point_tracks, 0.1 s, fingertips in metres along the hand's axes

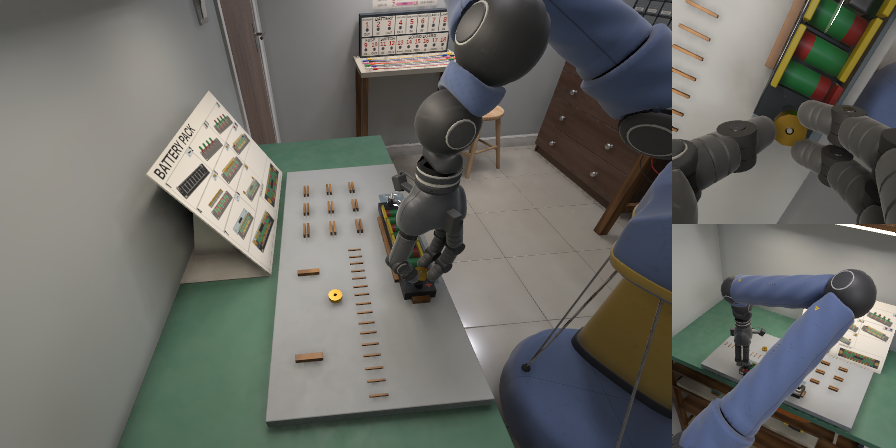R 147 79 553, 5 77 64, 89 -33 32, 12, tips 0 -17 176, 15 19 178, -15 16 177. Base. Camera 1332, -5 -77 -64
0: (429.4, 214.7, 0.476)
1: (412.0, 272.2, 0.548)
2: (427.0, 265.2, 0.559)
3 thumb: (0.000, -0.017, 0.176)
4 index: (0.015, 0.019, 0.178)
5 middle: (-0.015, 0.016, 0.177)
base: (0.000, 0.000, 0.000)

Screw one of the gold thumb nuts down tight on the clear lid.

0: (429.5, 213.9, 0.477)
1: (413.5, 268.2, 0.554)
2: (424.9, 267.5, 0.554)
3 thumb: (0.000, -0.008, 0.172)
4 index: (0.015, 0.012, 0.175)
5 middle: (-0.015, 0.009, 0.175)
